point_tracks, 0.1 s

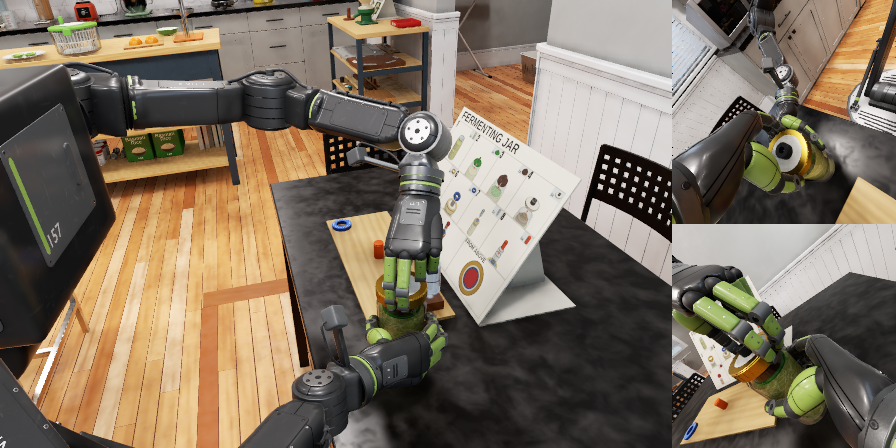R 103 153 766, 10 -25 96, 99 -2 -10, 69, tips 16 5 124, 21 89 126, 4 89 125, -12 90 122, -28 87 109. L 100 93 733, 7 87 49, 30 -49 82, 69, tips 18 -6 125, 22 -90 126, 4 -88 125, -10 -43 56, -22 -42 51. Base. Camera 610, -7 -87 -50
0: (403.7, 360.3, 0.650)
1: (372.1, 320.7, 0.770)
2: (429.5, 320.8, 0.761)
3: (0.016, 0.005, 0.124)
4: (0.021, 0.089, 0.126)
5: (0.004, 0.089, 0.125)
6: (-0.012, 0.090, 0.122)
7: (-0.028, 0.087, 0.109)
10: (401.3, 214.9, 0.674)
11: (406.9, 268.5, 0.769)
12: (395.8, 303.7, 0.696)
13: (0.018, -0.006, 0.125)
14: (0.022, -0.090, 0.126)
15: (0.004, -0.088, 0.125)
16: (-0.010, -0.043, 0.056)
17: (-0.022, -0.042, 0.051)
base: (0.000, 0.000, 0.000)

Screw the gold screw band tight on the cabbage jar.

0: (403.4, 360.7, 0.650)
1: (376.5, 321.0, 0.769)
2: (424.6, 321.1, 0.762)
3: (0.015, 0.033, 0.121)
4: (0.020, 0.077, 0.126)
5: (0.003, 0.081, 0.125)
6: (-0.012, 0.086, 0.122)
7: (-0.028, 0.088, 0.109)
10: (401.8, 215.0, 0.674)
11: (406.0, 271.2, 0.763)
12: (397.7, 300.5, 0.702)
13: (0.012, -0.032, 0.122)
14: (0.023, -0.078, 0.126)
15: (0.006, -0.076, 0.123)
16: (-0.011, -0.043, 0.056)
17: (-0.022, -0.042, 0.050)
